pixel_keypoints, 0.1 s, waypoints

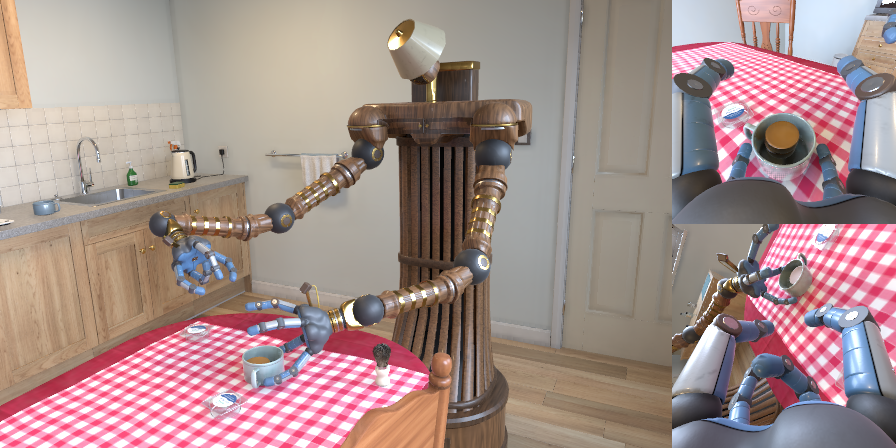R -344 169 1540, 68 60 -43, -29 75 59, 0, tips 0 -33 179, 52 0 178, 0 -26 114, -53 0 179. L -187 298 1343, -95 27 -13, -30 -82 49, 180, tips 0 103 181, 98 0 180, 0 -97 180, -99 0 180. Camera 689, -4 -97 -23

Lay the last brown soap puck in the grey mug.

R357547500381583500379590500t500496500i495500500m500507513r506500500 L471655500416621502434737498t500506499i505500500m500495500r495500500
